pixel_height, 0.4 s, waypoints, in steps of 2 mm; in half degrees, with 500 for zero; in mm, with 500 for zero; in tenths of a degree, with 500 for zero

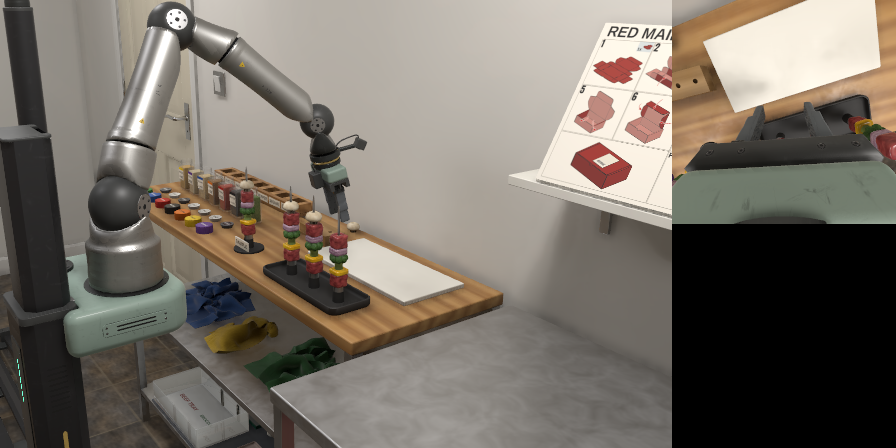R 9 501 1611, 22 97 9, 38 0 -93, 56. Base. Camera 1532, 0 31 95, 100 0 0

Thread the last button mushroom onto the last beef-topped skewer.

R347211494504501491500 B500500500
